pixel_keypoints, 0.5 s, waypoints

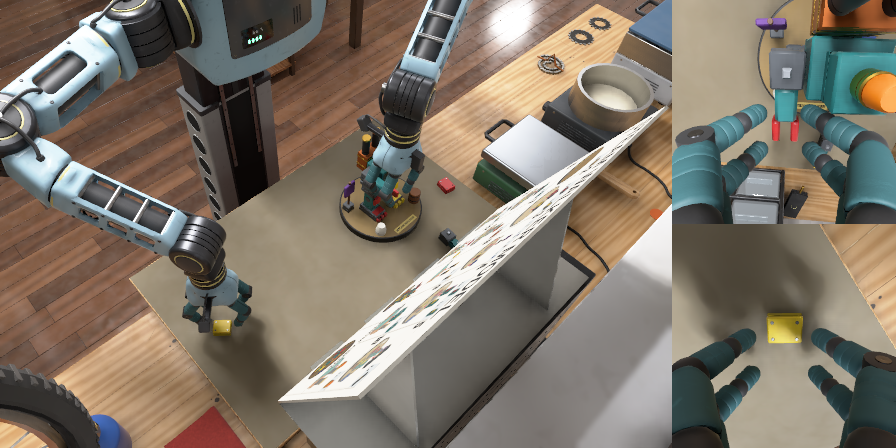R -207 159 973, -2 58 82, -100 2 -4, 44, tips 19 -30 131, 19 30 131, -19 30 131, -19 -30 131. L 102 -65 1003, -5 60 80, 69 -56 46, 27, tips 19 21 131, 19 -22 131, -19 -22 131, -19 25 131. Base. Camera 1796, 2 -58 -81

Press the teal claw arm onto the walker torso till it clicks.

R374580500404629500366630500t500500500i500500500m500501500r500500500 L542344467544407472525429468t500501500i500500500m500500500r500497500 B500500500
